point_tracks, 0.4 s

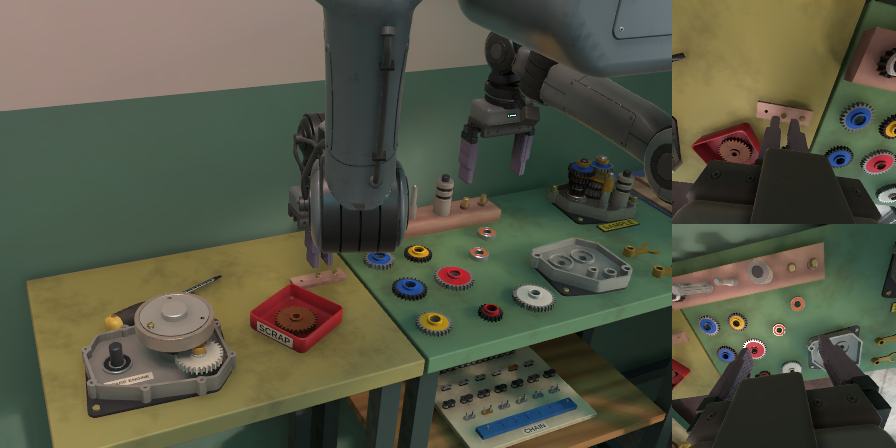R 264 -91 1249, -5 87 50, 91 -16 38, 94. L -26 52 1182, -5 86 50, 91 -17 39, 14. Base. Camera 682, 5 -87 -50
0: (502.9, 101.6, 1.189)
1: (462.5, 173.5, 1.227)
2: (518.5, 164.5, 1.271)
10: (322.2, 188.6, 1.122)
11: (328.6, 253.2, 1.189)
12: (309.1, 257.2, 1.176)
base: (0.000, 0.000, 0.000)

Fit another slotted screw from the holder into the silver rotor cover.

0: (502.9, 101.6, 1.189)
1: (462.5, 173.5, 1.227)
2: (518.5, 164.5, 1.270)
10: (321.5, 198.2, 1.131)
11: (327.9, 261.8, 1.198)
12: (308.6, 265.8, 1.184)
